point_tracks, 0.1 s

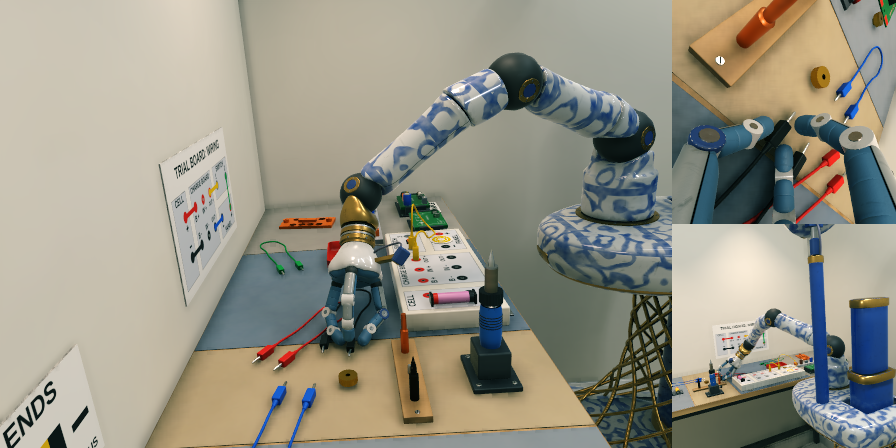R 23 172 801, -8 90 -44, -94 -22 -27, 24, tips 0 -19 146, 17 10 147, -17 10 146. Base. Camera 1234, -8 -95 -31
0: (355.0, 262.0, 0.853)
1: (363.0, 336.1, 0.807)
2: (336.9, 331.6, 0.795)
3: (0.000, -0.019, 0.146)
4: (0.017, 0.010, 0.147)
5: (-0.017, 0.010, 0.146)
base: (0.000, 0.000, 0.000)

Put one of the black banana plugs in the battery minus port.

0: (355.1, 262.4, 0.854)
1: (359.7, 336.0, 0.806)
2: (340.2, 332.6, 0.797)
3: (0.000, -0.005, 0.146)
4: (0.018, 0.010, 0.147)
5: (-0.008, 0.005, 0.146)
